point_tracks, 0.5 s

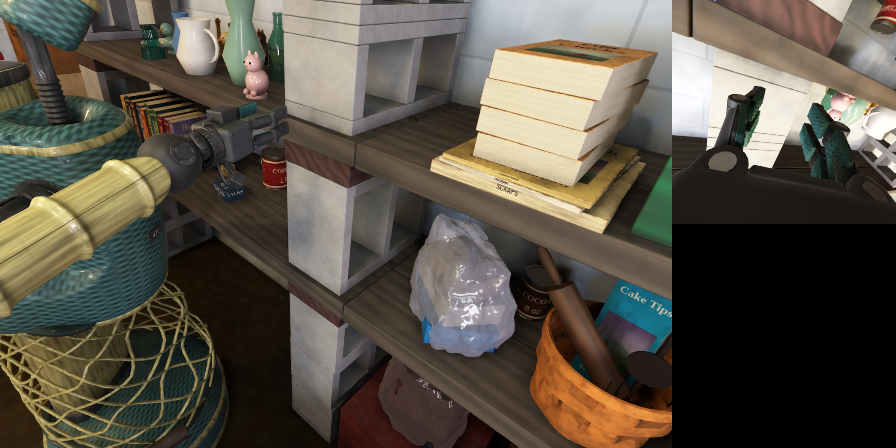R -132 -197 734, 46 -48 75, -89 -23 40, 58. Camera 701, 5 -84 -54
0: (221.2, 138.4, 0.644)
1: (281.8, 120.9, 0.718)
2: (248.0, 115.8, 0.749)

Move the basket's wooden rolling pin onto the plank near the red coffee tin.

0: (258.6, 192.0, 0.611)
1: (324.0, 166.6, 0.670)
2: (289.9, 159.3, 0.711)
